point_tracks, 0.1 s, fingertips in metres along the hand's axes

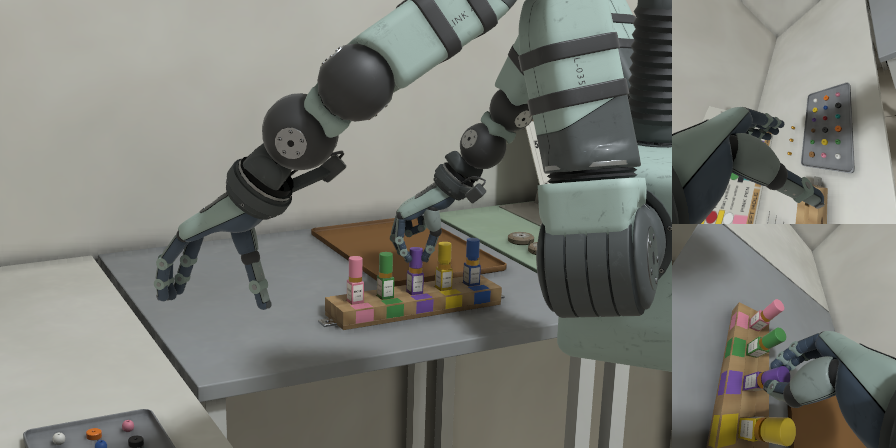R 127 48 1761, 0 96 28, -98 -5 19, 13, tips 13 27 104, 20 51 105, 5 53 105, -9 36 47. L -118 70 1127, 0 96 29, 92 11 -36, 81, tips 13 10 103, 18 -89 104, 3 -89 105, -11 -90 102. Base. Camera 1444, 0 -96 -29
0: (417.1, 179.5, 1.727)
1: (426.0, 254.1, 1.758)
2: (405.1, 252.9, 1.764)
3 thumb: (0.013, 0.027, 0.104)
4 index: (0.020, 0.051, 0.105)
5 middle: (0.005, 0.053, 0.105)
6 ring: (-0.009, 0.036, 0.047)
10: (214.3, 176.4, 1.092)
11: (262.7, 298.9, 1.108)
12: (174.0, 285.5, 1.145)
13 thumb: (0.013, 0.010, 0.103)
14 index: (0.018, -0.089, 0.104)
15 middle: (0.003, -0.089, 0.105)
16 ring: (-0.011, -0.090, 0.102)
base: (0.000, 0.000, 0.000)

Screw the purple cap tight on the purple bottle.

0: (416.6, 179.4, 1.728)
1: (420.3, 254.6, 1.756)
2: (409.7, 252.2, 1.767)
3 thumb: (0.015, 0.043, 0.098)
4 index: (0.019, 0.044, 0.103)
5 middle: (0.005, 0.043, 0.101)
10: (214.0, 176.5, 1.093)
11: (262.4, 299.0, 1.109)
12: (173.7, 285.6, 1.145)
